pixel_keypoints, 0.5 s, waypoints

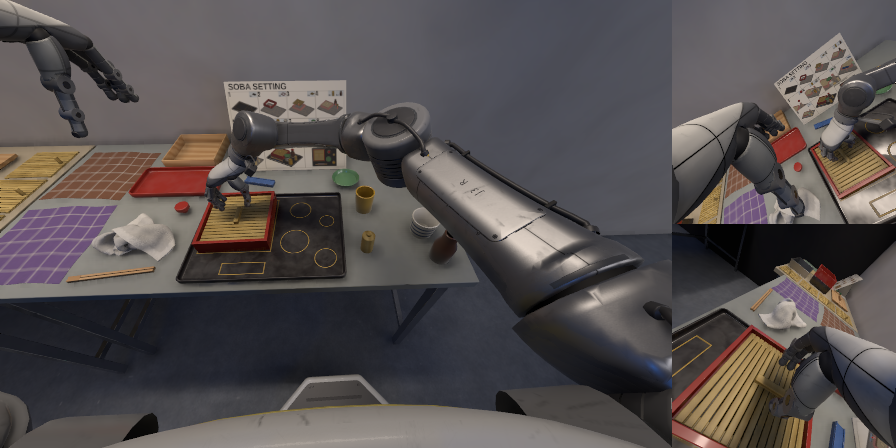R -290 -56 664, 0 66 75, -100 5 -4, 54, tips 13 16 134, 25 85 135, 7 87 135, -11 86 131. L -376 -187 381, 0 64 77, 5 77 -64, 104, tips 9 10 133, 25 -112 135, 6 -113 135, -11 -113 131. Base. Head -3 50. Camera 1387, 0 -64 -77

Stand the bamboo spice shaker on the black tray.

R406404426436460437404462436t499494500i500506500m500505500r500506500 L199182499247357499291305500 B500500500 E500500
